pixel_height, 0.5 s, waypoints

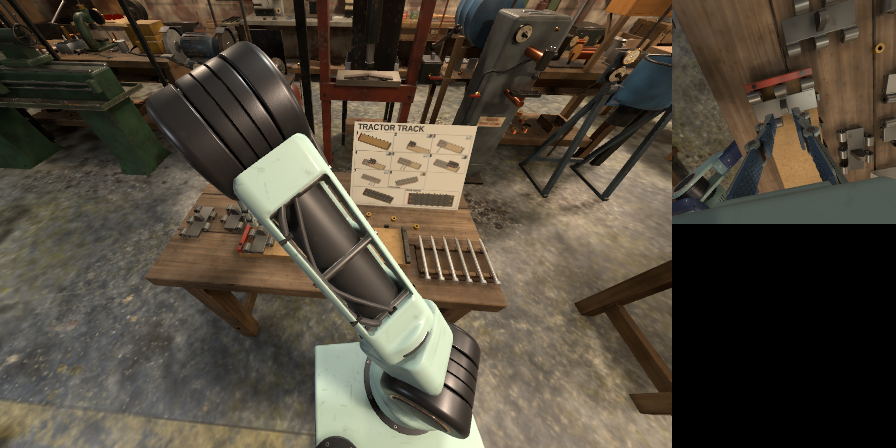R -248 510 455, -1 100 0, 8 0 100, 30. Base. Camera 641, 0 77 64, 100 0 0

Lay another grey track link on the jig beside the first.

R254215131500500500500 B511510500
